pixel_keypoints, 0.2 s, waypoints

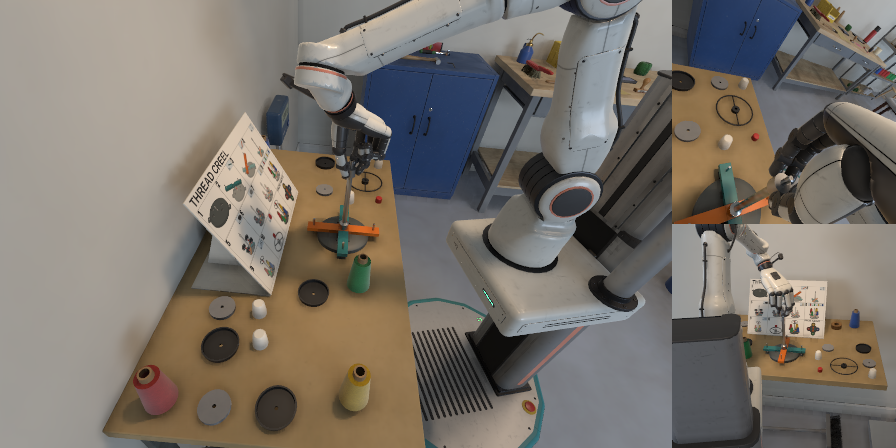R 35 -138 812, -8 74 67, 71 -43 56, 16, tips 17 48 176, 34 84 178, 9 86 178, -14 57 90, -30 56 81. Base. Camera 666, 8 -74 -66

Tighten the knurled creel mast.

R519347502509416509517415492t509528491i498489496m499486494r500501494l500502495 B500500500
